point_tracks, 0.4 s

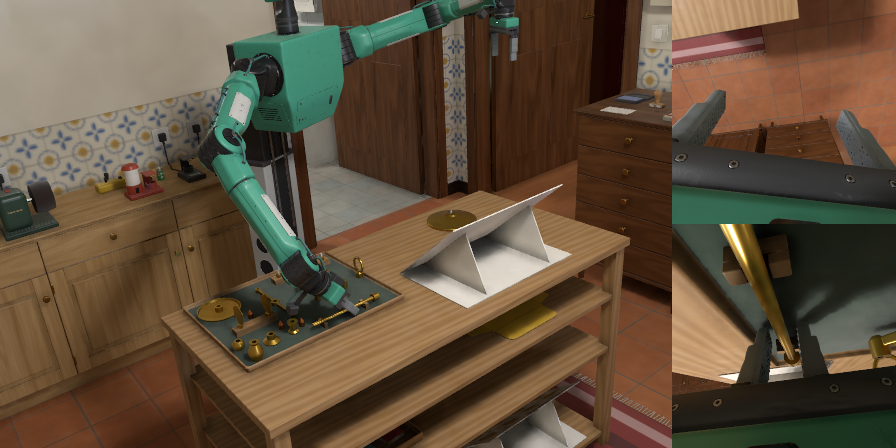R 36 216 1703, 59 53 61, -57 -27 78, 26. L 561 -566 2204, 10 91 40, -28 -36 89, 110. Base. Camera 902, -10 -91 -40
0: (320.8, 284.8, 1.630)
1: (354.1, 309.8, 1.686)
2: (343.7, 303.4, 1.721)
10: (503.0, 16.3, 2.156)
11: (493.3, 51.0, 2.262)
12: (512.9, 56.2, 2.147)
base: (0.000, 0.000, 0.000)

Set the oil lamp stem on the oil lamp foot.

0: (321.1, 284.8, 1.630)
1: (351.4, 308.0, 1.696)
2: (346.8, 305.2, 1.711)
